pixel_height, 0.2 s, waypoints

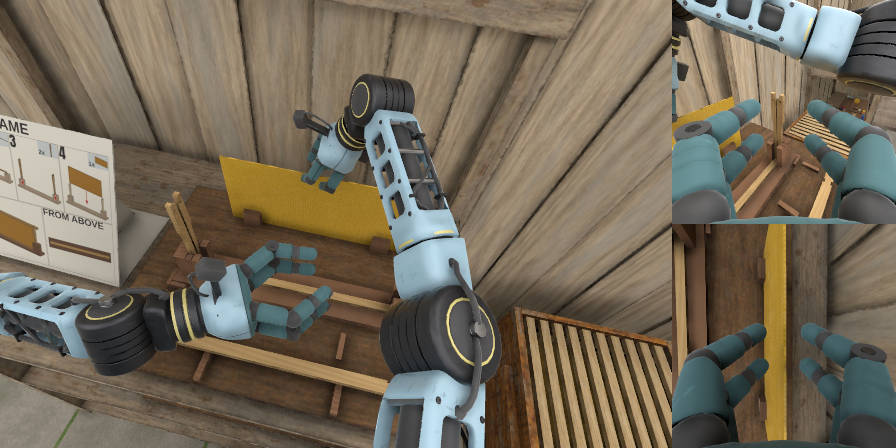R 0 458 492, -37 88 31, 20 -26 95, 29, tips 19 -23 131, 19 23 131, -19 23 131, -19 -23 131. L -1 398 222, 94 3 34, 34 0 -94, 40, tips 18 28 131, 19 -28 131, -19 -28 131, -19 28 131. Base. Camera 679, 6 78 62, 100 -7 0

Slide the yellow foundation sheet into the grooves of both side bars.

R317180189500500500501t500500499i500500500m500500500r500500500 L312280281t500500500i500500500m500499500r500500500 B500500500
